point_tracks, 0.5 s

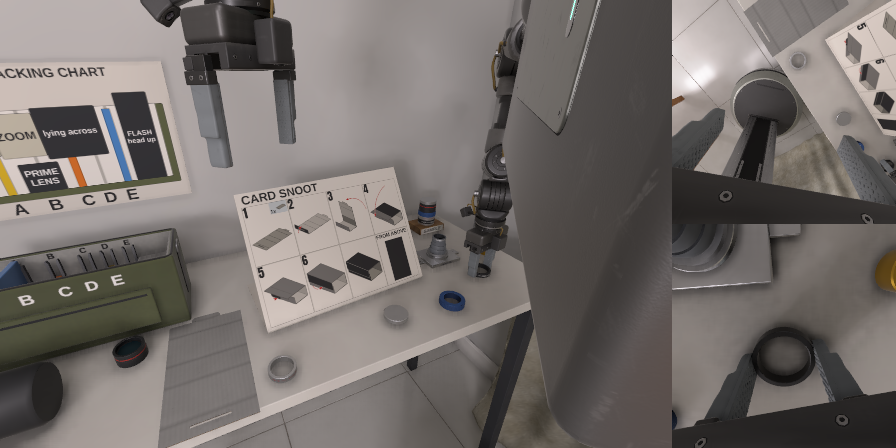R 387 119 838, 2 90 43, 84 -25 48, 54. L -87 -91 349, 3 90 43, 40 -40 82, 110. Base. Camera 492, -3 -90 -43
0: (487.3, 227.0, 0.787)
1: (470.1, 271.5, 0.820)
2: (487.4, 262.9, 0.856)
10: (240.6, 14.4, 0.298)
11: (287.9, 132.3, 0.403)
12: (215.7, 154.8, 0.296)
base: (0.000, 0.000, 0.000)

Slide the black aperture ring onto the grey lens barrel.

0: (487.9, 223.0, 0.782)
1: (472.0, 267.4, 0.817)
2: (486.6, 259.7, 0.849)
10: (240.1, 14.3, 0.298)
11: (287.7, 132.2, 0.403)
12: (215.4, 154.7, 0.296)
